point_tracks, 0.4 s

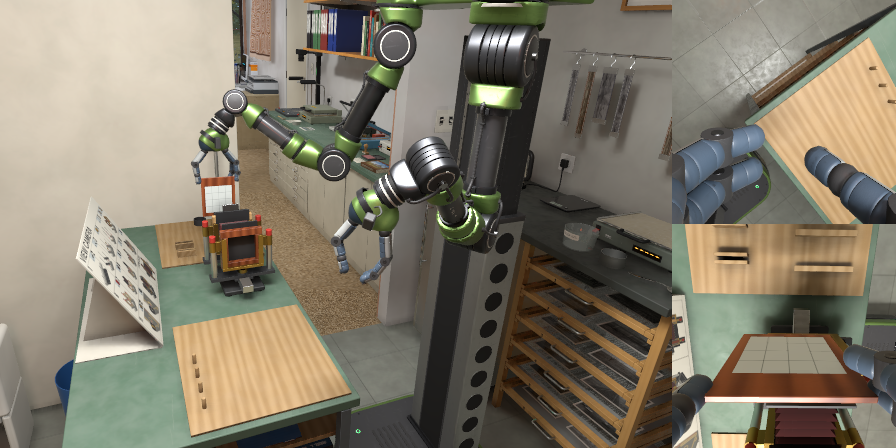R -371 -143 1463, -4 93 37, 87 -14 46, 90, tips 0 -54 145, 12 45 147, -12 60 146. L 37 85 873, -27 93 26, -92 -33 20, 25, tips 0 22 145, 12 -21 147, -12 -21 147. Base. Camera 1605, 4 -93 -38
0: (213.0, 138.3, 1.418)
1: (197.2, 178.6, 1.437)
2: (232.3, 175.1, 1.488)
3: (0.000, -0.054, 0.145)
4: (0.012, 0.045, 0.147)
5: (-0.012, 0.060, 0.146)
10: (374.2, 208.3, 0.841)
11: (343.7, 264.7, 0.877)
12: (366.5, 273.2, 0.868)
13: (0.000, 0.022, 0.145)
14: (0.012, -0.021, 0.147)
15: (-0.012, -0.021, 0.147)
base: (0.000, 0.000, 0.000)

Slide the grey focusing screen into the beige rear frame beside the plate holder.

0: (222.9, 136.2, 1.401)
1: (209.6, 176.9, 1.423)
2: (240.2, 173.6, 1.467)
3: (0.000, -0.044, 0.146)
4: (0.012, 0.046, 0.147)
5: (-0.012, 0.044, 0.148)
10: (374.3, 208.3, 0.841)
11: (343.8, 264.7, 0.877)
12: (366.7, 273.3, 0.868)
13: (0.000, 0.021, 0.145)
14: (0.012, -0.020, 0.147)
15: (-0.012, -0.020, 0.147)
